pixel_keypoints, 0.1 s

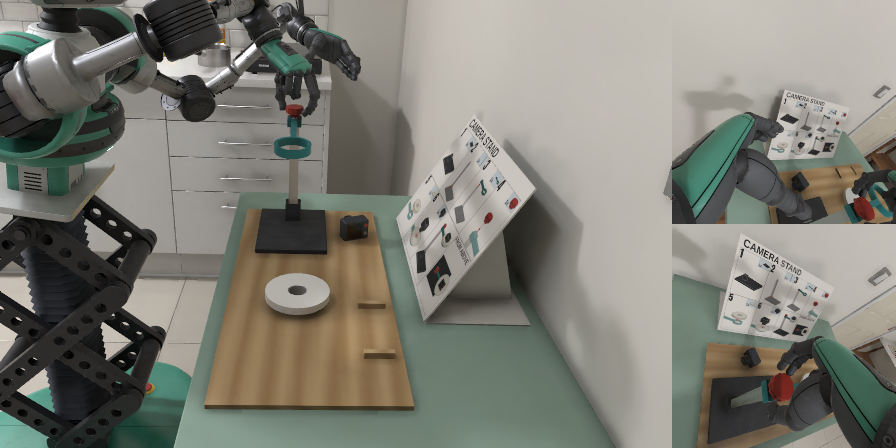R -85 -246 1267, -5 90 44, 86 26 -44, 45, tips 14 17 124, 24 77 125, 6 77 125, -10 41 60, -22 40 54. L -12 -370 1413, -2 80 -60, -100 -7 -7, 96, tips 15 12 123, 21 -106 124, 4 -106 125, -13 -107 122, -28 -104 102. Base. Camera 622, 5 -90 -44

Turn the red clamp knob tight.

R460237499441322488475325509t500499500i500500500m500499500r500500504l501499504 L495216499469260499518267499 B500500500
